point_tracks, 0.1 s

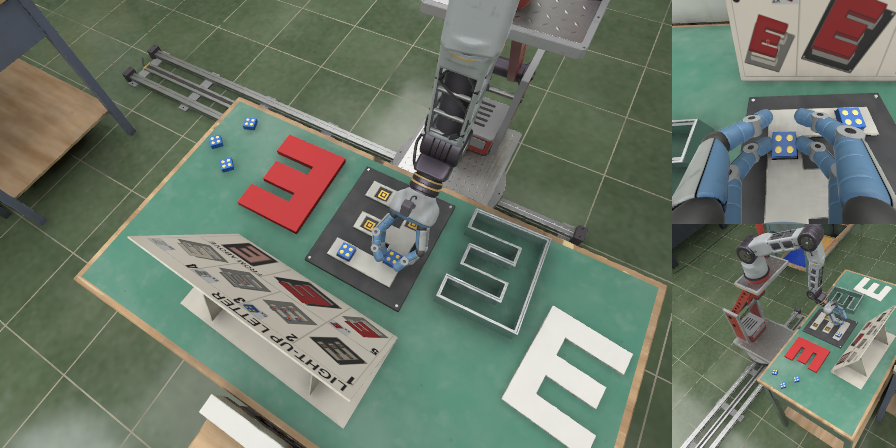R 114 69 805, -36 88 30, -85 -44 30, 23, tips 18 -19 147, 18 20 147, -18 21 147, -18 -21 147. Base. Camera 801, -7 -45 -89
0: (415.4, 204.0, 0.769)
1: (400.2, 261.7, 0.799)
2: (381.5, 251.8, 0.811)
3: (0.018, -0.019, 0.147)
4: (0.018, 0.020, 0.147)
5: (-0.018, 0.021, 0.147)
6: (-0.018, -0.021, 0.147)
base: (0.000, 0.000, 0.000)

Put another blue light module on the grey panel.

0: (415.3, 204.1, 0.770)
1: (400.5, 261.9, 0.799)
2: (381.2, 251.7, 0.812)
3: (0.018, -0.020, 0.146)
5: (-0.018, 0.008, 0.143)
6: (-0.018, -0.008, 0.143)
